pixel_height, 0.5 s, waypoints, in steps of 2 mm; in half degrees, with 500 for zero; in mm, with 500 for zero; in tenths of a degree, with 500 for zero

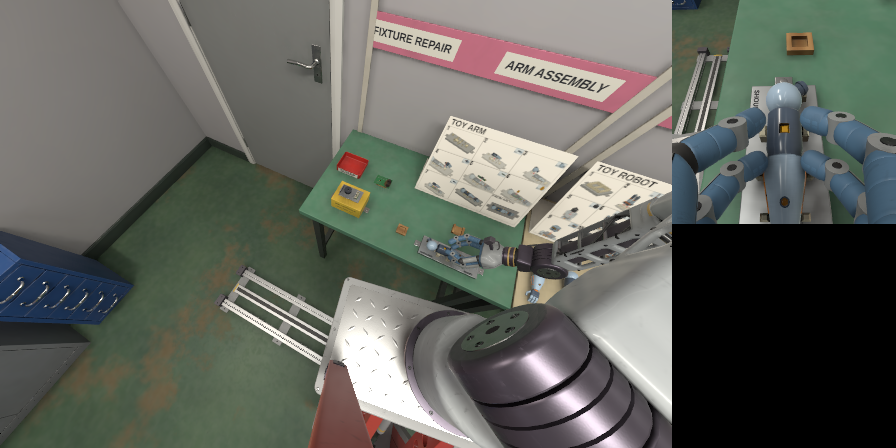R 415 758 267, -69 63 35, 45 0 89, 24, tips 18 -20 147, 18 20 146, -18 20 147, -18 -21 147. Base. Camera 1573, 0 90 44, 100 0 0

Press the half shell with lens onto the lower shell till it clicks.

R451249404500500500499t500500500i500500500m500494498r500508498 B500500500
